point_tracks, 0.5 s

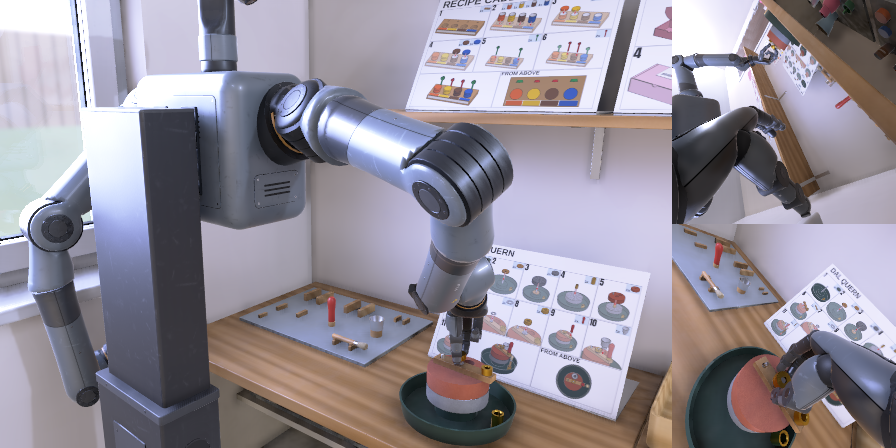R 236 248 1054, 0 97 23, 31 -22 92, 25, tips 17 27 124, 25 68 125, 6 70 124, -13 40 66. L -372 220 1260, 33 -51 79, -89 12 45, 96, tips 17 13 122, 29 -106 123, 6 -107 125, -18 -107 121. Base. Camera 614, 0 -97 -23
0: (460.3, 292.7, 1.026)
1: (455.8, 356.4, 1.033)
2: (458.2, 346.2, 1.075)
3: (0.017, 0.027, 0.124)
4: (0.025, 0.068, 0.125)
5: (0.006, 0.070, 0.124)
6: (-0.013, 0.040, 0.066)
10: (142.5, 354.9, 1.165)
11: (155.5, 319.3, 1.286)
12: (193.4, 317.1, 1.235)
13: (0.017, 0.013, 0.122)
14: (0.029, -0.106, 0.123)
15: (0.006, -0.107, 0.125)
16: (-0.018, -0.107, 0.121)
base: (0.000, 0.000, 0.000)

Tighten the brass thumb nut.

0: (460.2, 292.8, 1.027)
1: (453.4, 353.3, 1.046)
2: (460.3, 349.1, 1.063)
3: (0.018, 0.041, 0.120)
4: (0.024, 0.058, 0.123)
5: (0.006, 0.064, 0.122)
6: (-0.013, 0.040, 0.063)
10: (142.3, 355.0, 1.165)
11: (155.3, 319.4, 1.286)
12: (193.2, 317.2, 1.234)
14: (0.029, -0.106, 0.124)
